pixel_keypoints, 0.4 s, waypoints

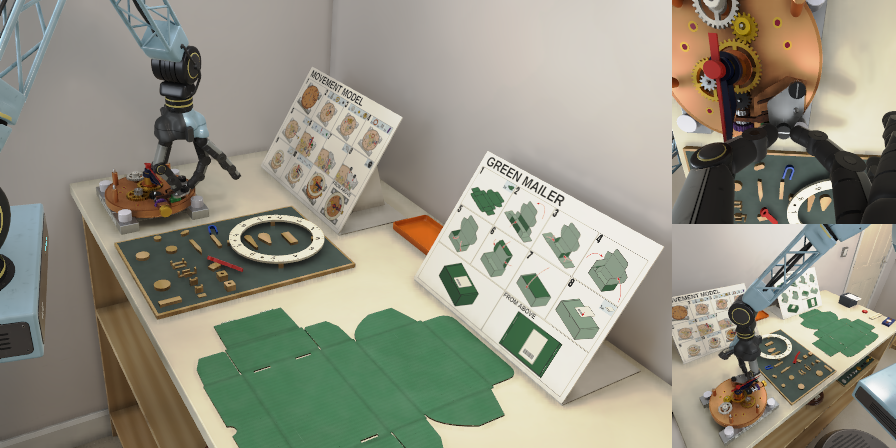R -352 -100 1668, -4 88 48, 86 -21 46, 13, tips 0 -19 175, 30 116 164, 0 17 178, -30 116 164. Base. Camera 804, 5 -88 -47

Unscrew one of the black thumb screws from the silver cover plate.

R345362500341436499356432501t500496500i500500500m500504500r500500500 B500500500
